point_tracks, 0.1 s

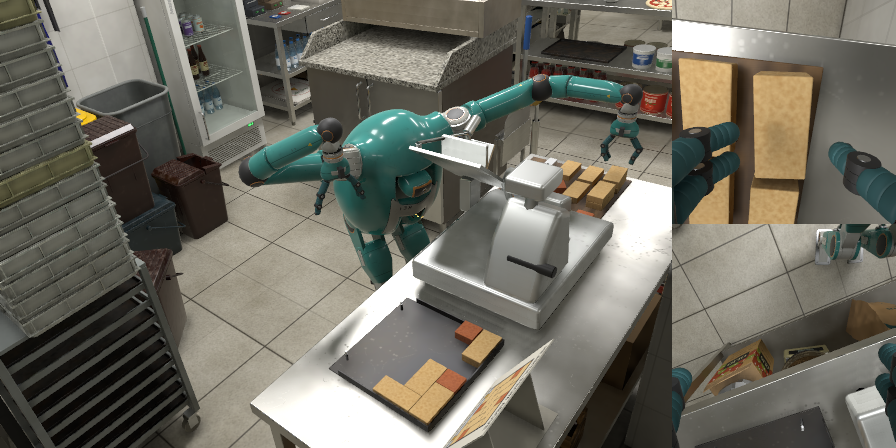R 11 -67 1762, 12 82 56, 87 -35 34, 126, tips 0 -75 146, 12 74 147, -12 74 147. L 997 -231 2061, 11 83 55, 78 27 -56, 62, tips 0 40 145, 12 -39 147, -12 -39 147. Base. Camera 1190, -12 -82 -56
0: (333.8, 165.8, 1.695)
1: (317.1, 209.2, 1.737)
2: (359.4, 192.6, 1.786)
3: (0.000, -0.075, 0.146)
4: (0.012, 0.074, 0.147)
5: (-0.012, 0.074, 0.147)
10: (624.1, 125.9, 1.995)
11: (630.9, 159.7, 2.038)
12: (606.3, 154.8, 2.084)
13: (0.000, 0.040, 0.145)
14: (0.012, -0.039, 0.147)
15: (-0.012, -0.039, 0.147)
base: (0.000, 0.000, 0.000)

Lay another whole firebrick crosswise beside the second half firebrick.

0: (333.9, 165.8, 1.694)
1: (317.1, 209.2, 1.737)
2: (359.4, 192.6, 1.786)
10: (623.2, 129.6, 2.000)
11: (630.2, 163.3, 2.043)
12: (605.5, 158.3, 2.089)
13: (0.000, 0.041, 0.145)
15: (-0.012, -0.040, 0.147)
